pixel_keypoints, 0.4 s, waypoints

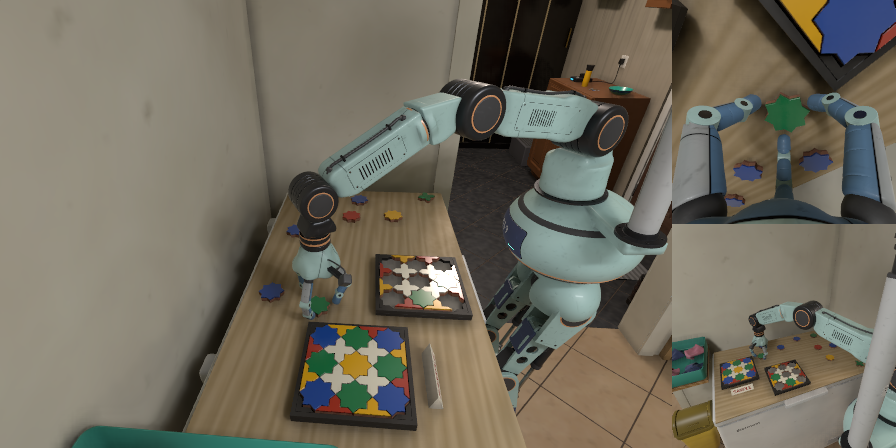R -38 164 798, 1 85 53, -99 10 -13, 61, tips 0 -38 147, 33 19 146, -33 19 146. Base. Camera 591, -1 -85 -52

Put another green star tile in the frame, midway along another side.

R479549504497612502466618504t500508500i494497500m506497500 B500500500
